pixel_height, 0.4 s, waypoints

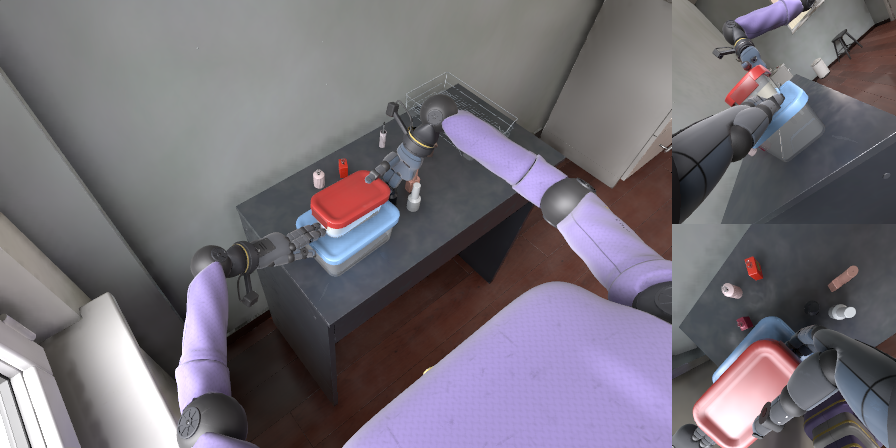R 70 745 629, -74 39 -55, 23 91 35, 83, tips 17 -11 104, 26 93 106, 7 93 106. L -110 832 493, 24 95 21, -73 32 -60, 30, tips 53 -87 64, 26 -133 80, 7 -133 80. Camera 906, -1 81 58, 100 2 0

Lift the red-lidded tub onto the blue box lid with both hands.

R370188159498499503489t500500500i500489502m500490502 L293262070498500501501t498499499i500497496m500497496
